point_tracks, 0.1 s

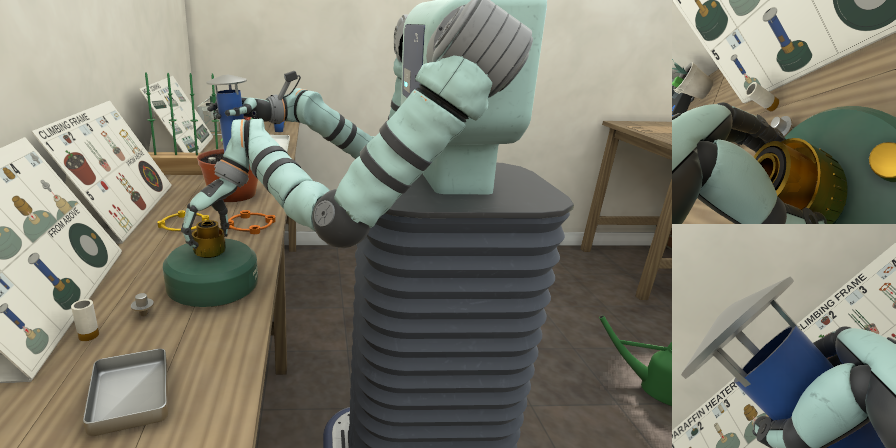R -240 -238 1007, -46 38 -80, -89 -20 42, 22, tips 12 21 103, 17 65 107, 3 46 104. L -247 23 921, -1 92 39, 74 -25 62, 53, tips 12 -7 105, 18 -72 106, 3 -72 106. Base. Camera 495, 2 -92 -39
0: (255.2, 100.7, 1.103)
1: (229.0, 111.4, 0.998)
2: (213.4, 109.4, 1.016)
3: (0.012, 0.021, 0.103)
4: (0.017, 0.065, 0.107)
5: (0.003, 0.046, 0.104)
10: (201.3, 175.5, 0.873)
11: (223.9, 230.1, 0.943)
12: (189.7, 240.3, 0.898)
13: (0.012, -0.007, 0.105)
14: (0.018, -0.072, 0.106)
15: (0.003, -0.072, 0.106)
base: (0.000, 0.000, 0.000)

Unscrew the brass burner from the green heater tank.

0: (255.3, 100.4, 1.102)
1: (226.3, 110.9, 1.000)
2: (216.4, 109.6, 1.012)
3: (0.013, 0.042, 0.098)
4: (0.017, 0.062, 0.107)
5: (0.005, 0.030, 0.096)
10: (202.0, 175.6, 0.874)
11: (221.1, 231.4, 0.939)
12: (193.7, 239.4, 0.902)
13: (0.013, -0.024, 0.104)
14: (0.018, -0.062, 0.106)
15: (0.004, -0.066, 0.105)
